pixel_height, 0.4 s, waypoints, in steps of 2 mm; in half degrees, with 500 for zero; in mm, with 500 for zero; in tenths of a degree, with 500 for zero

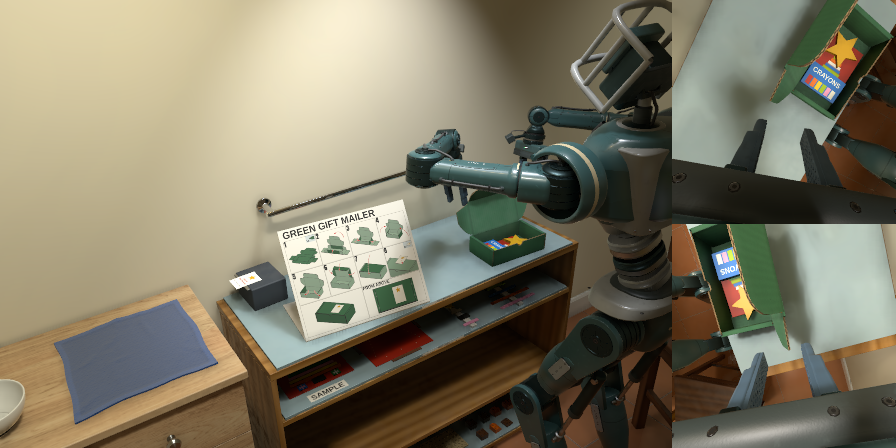R 570 810 1806, -16 97 -17, -43 8 90, 40. L 317 793 1652, 19 97 12, 72 -5 -69, 40. Base. Camera 1765, -3 46 89, 100 7 0

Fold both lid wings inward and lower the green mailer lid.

R525178477501500500500 L456199477496540500500 B500500500
